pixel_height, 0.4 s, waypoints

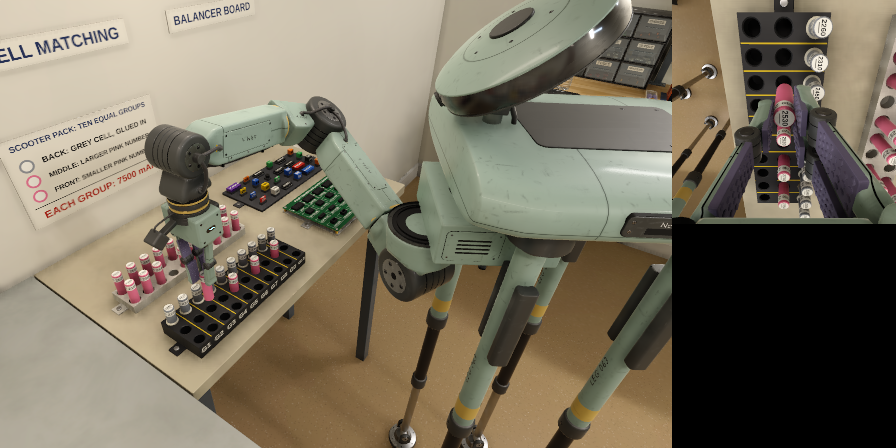R -221 543 563, 0 100 0, -84 0 55, 16. Base. Camera 668, 2 60 80, 100 -4 0

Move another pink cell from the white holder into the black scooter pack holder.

R205281104500500500495 B500500500
